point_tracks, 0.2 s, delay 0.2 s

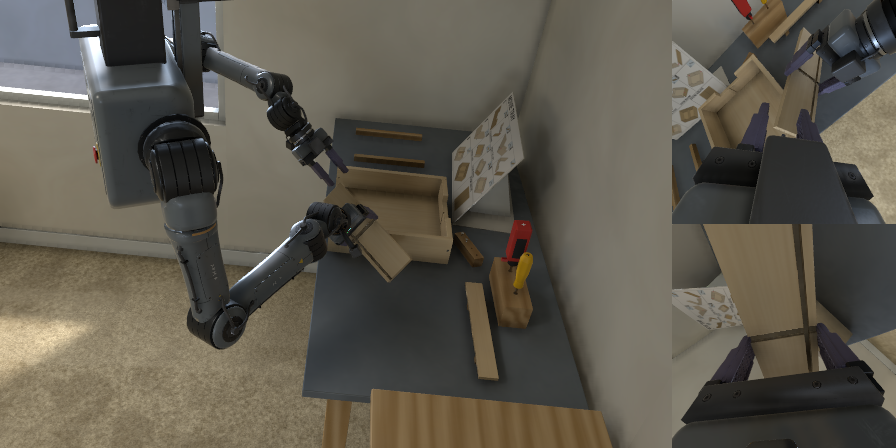R 63 10 1724, 44 11 89, -66 71 23, 85. L 1 -127 1724, 64 74 22, -71 67 -21, 42. Base. Camera 1192, 8 -79 -61
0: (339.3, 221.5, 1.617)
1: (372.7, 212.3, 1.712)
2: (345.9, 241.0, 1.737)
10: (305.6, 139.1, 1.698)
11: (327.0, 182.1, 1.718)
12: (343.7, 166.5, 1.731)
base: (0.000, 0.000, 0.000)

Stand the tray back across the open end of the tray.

0: (285.2, 221.0, 1.618)
1: (319.7, 197.5, 1.697)
2: (307.6, 228.5, 1.736)
10: (306.5, 136.8, 1.670)
11: (319.6, 182.0, 1.713)
12: (340.3, 171.4, 1.697)
